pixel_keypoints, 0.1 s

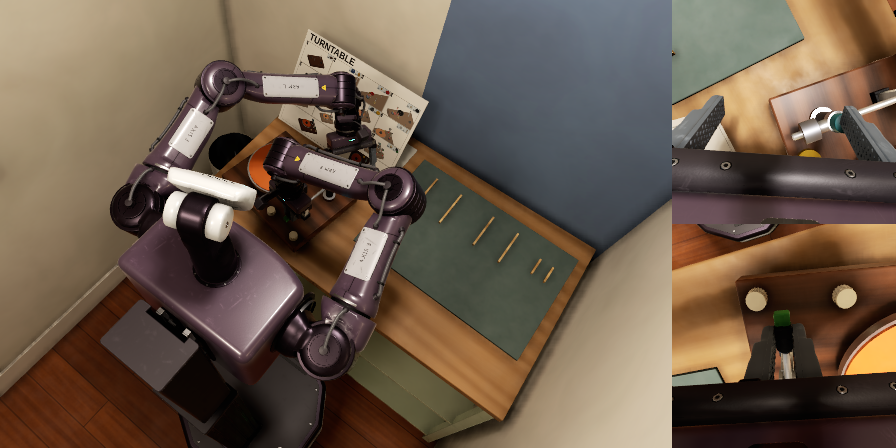R -119 -28 1338, -5 46 89, -69 -66 30, 15. L 45 -142 1373, 10 81 57, -94 27 -22, 110. Base. Camera 1293, 6 -47 -88

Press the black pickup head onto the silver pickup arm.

R453446497461491495448473499 L510363503491433503538414504 B500500500
